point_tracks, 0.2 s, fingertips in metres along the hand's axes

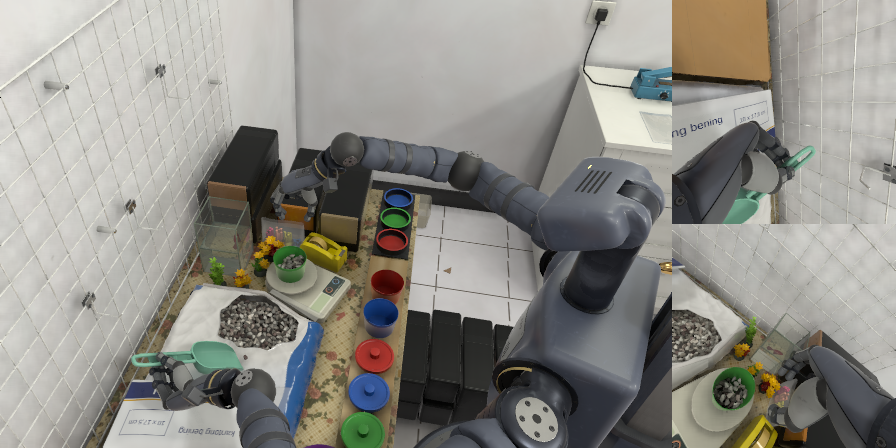R -98 -22 1294, -8 75 66, -99 -16 6, 44, tips 15 18 124, 24 76 125, 6 76 125, -10 40 66, -22 39 60. L -325 255 1002, -66 -53 54, 52 -83 -18, 0, tips 15 -38 124, 20 -53 125, 4 -51 126, -13 -48 120, -27 -47 108. Base. Camera 1044, 3 -74 -67
0: (295.7, 173.0, 1.215)
1: (307.1, 215.9, 1.292)
2: (280.8, 211.7, 1.296)
3 thumb: (0.015, 0.018, 0.124)
4 index: (0.024, 0.076, 0.125)
5 middle: (0.006, 0.076, 0.125)
6 ring: (-0.010, 0.040, 0.066)
7 little: (-0.022, 0.039, 0.060)
10: (191.8, 408.3, 0.938)
11: (160.8, 357.4, 1.001)
12: (155.7, 366.0, 1.004)
13 thumb: (0.015, -0.038, 0.124)
14 index: (0.020, -0.053, 0.125)
15 middle: (0.004, -0.051, 0.126)
16 ring: (-0.013, -0.048, 0.120)
17 little: (-0.027, -0.047, 0.108)
base: (0.000, 0.000, 0.000)

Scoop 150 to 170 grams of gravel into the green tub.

0: (295.9, 172.8, 1.215)
1: (307.2, 215.7, 1.292)
2: (280.8, 211.4, 1.296)
3 thumb: (0.015, 0.017, 0.124)
4 index: (0.023, 0.076, 0.125)
5 middle: (0.006, 0.077, 0.125)
6 ring: (-0.010, 0.040, 0.067)
7 little: (-0.021, 0.039, 0.060)
10: (196.4, 403.9, 0.947)
11: (165.3, 353.8, 1.009)
12: (160.3, 362.3, 1.013)
13 thumb: (0.019, -0.067, 0.110)
14 index: (0.020, -0.036, 0.118)
15 middle: (0.004, -0.044, 0.122)
16 ring: (-0.011, -0.040, 0.117)
